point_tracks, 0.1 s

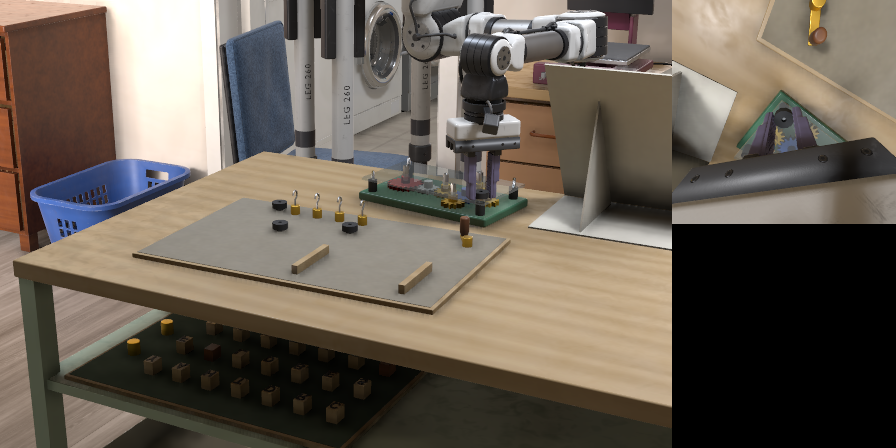R 238 -54 1840, 1 95 32, -97 8 -22, 25. Base. Camera 604, -1 -95 -32
0: (482.5, 118.5, 1.801)
1: (492.8, 188.8, 1.844)
2: (467.2, 190.9, 1.835)
base: (0.000, 0.000, 0.000)

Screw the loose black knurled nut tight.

0: (483.2, 119.0, 1.802)
1: (486.7, 190.7, 1.838)
2: (474.5, 190.0, 1.842)
